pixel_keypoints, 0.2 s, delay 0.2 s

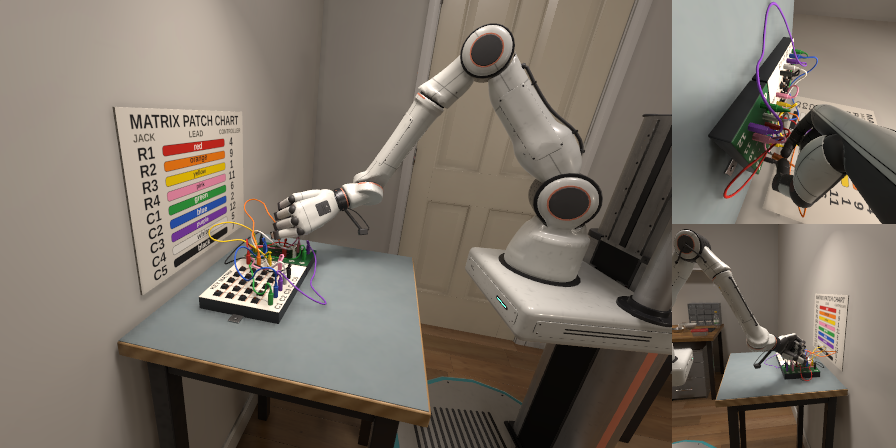R -172 24 871, -85 28 45, -39 25 -89, 0, tips 25 53 154, 26 77 156, 9 64 87, -14 62 78, -32 60 71. Base. Camera 413, 9 -94 -34

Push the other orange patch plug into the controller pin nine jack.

R473500504441515504437519504t501512495i502490494m500500501r500500501l501500501 B500500500
